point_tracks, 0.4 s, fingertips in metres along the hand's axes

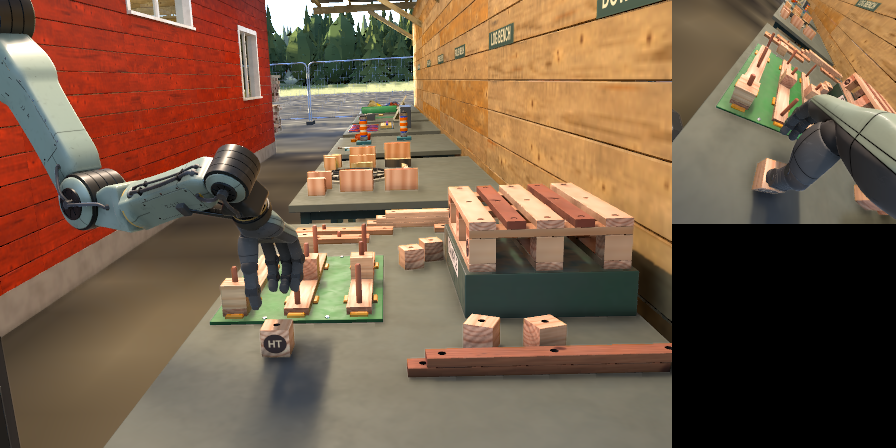R -123 119 1105, 4 97 23, 33 -23 92, 67, tips 19 13 148, 27 99 150, 5 99 150, -16 99 146. Base. Camera 459, -5 -97 -22
0: (260.9, 224.1, 1.077)
1: (254.7, 298.1, 1.065)
2: (275.9, 282.0, 1.145)
3 thumb: (0.019, 0.013, 0.148)
4 index: (0.027, 0.099, 0.150)
5 middle: (0.005, 0.099, 0.150)
6 ring: (-0.016, 0.099, 0.146)
base: (0.000, 0.000, 0.000)

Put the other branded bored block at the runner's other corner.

0: (268.0, 233.9, 1.057)
1: (266.9, 309.7, 1.041)
2: (278.1, 292.3, 1.125)
4 index: (0.027, 0.100, 0.150)
6 ring: (-0.016, 0.100, 0.146)
